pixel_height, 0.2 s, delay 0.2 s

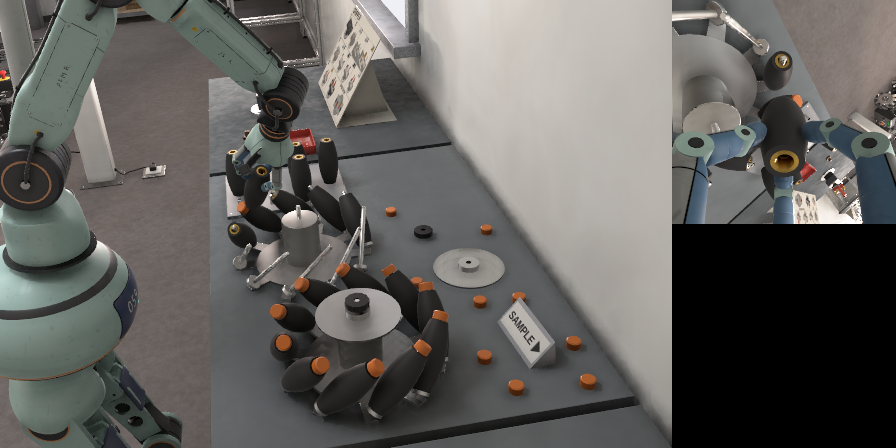R -204 667 1348, -32 84 44, -44 -54 72, 36, tips 0 -26 146, 23 13 145, -23 13 146. Base. Camera 895, -4 51 86, 100 7 0

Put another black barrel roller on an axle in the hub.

R259202217509522515485t500515494i479489489m520489490
